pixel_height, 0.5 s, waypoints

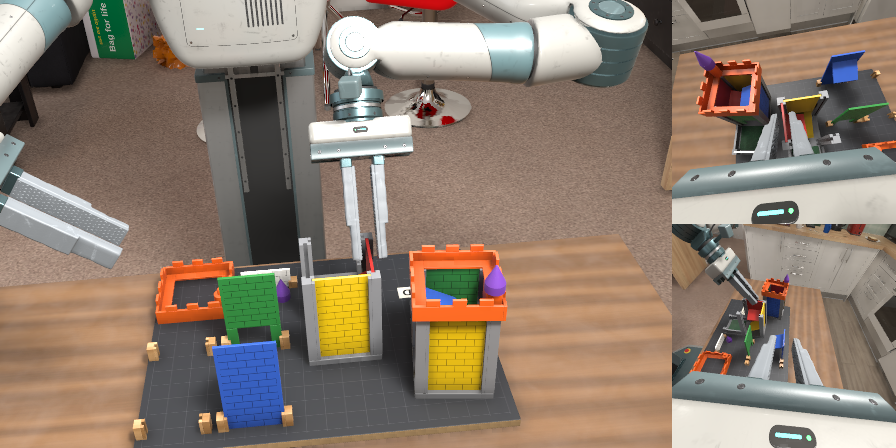R -257 463 647, 81 59 4, 5 0 -100, 30. L 14 594 793, 4 81 -59, -100 0 -7, 20. Camera 753, -3 57 82, 100 5 0

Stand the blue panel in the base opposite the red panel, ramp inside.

R201302211499497526500 L376210224494527504500
